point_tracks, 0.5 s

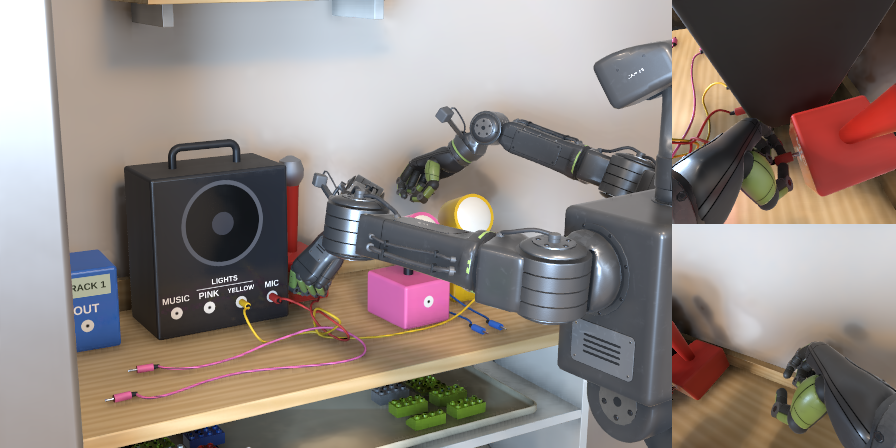R 143 -44 2050, -47 88 -6, -53 -22 82, 8, tips 18 31 107, 18 63 108, 7 44 74, -10 40 66, -22 39 59. L -42 121 1904, 3 65 76, 80 -47 38, 1, tips 15 -35 105, 18 -57 108, 7 -45 62, -10 -42 56, -22 -42 51. Base. Camera 627, 0 -97 -25
0: (433.8, 148.7, 2.057)
1: (410.4, 202.7, 2.039)
2: (402.3, 199.9, 2.062)
3: (0.018, 0.031, 0.107)
4: (0.018, 0.063, 0.108)
5: (0.007, 0.044, 0.074)
6: (-0.010, 0.040, 0.066)
7: (-0.022, 0.039, 0.059)
10: (309.7, 247.3, 1.813)
11: (317.3, 285.3, 1.908)
12: (308.1, 291.0, 1.900)
13: (0.015, -0.035, 0.105)
14: (0.018, -0.057, 0.108)
15: (0.007, -0.045, 0.062)
16: (-0.010, -0.042, 0.056)
17: (-0.022, -0.042, 0.051)
base: (0.000, 0.000, 0.000)

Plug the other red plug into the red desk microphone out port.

0: (433.4, 149.4, 2.060)
1: (410.0, 203.3, 2.042)
2: (402.0, 200.5, 2.064)
4: (0.017, 0.063, 0.108)
7: (-0.021, 0.039, 0.059)
10: (306.8, 246.1, 1.823)
11: (314.9, 284.2, 1.918)
12: (306.1, 289.4, 1.911)
13: (0.019, -0.047, 0.099)
14: (0.022, -0.043, 0.100)
15: (0.007, -0.045, 0.063)
17: (-0.021, -0.042, 0.051)
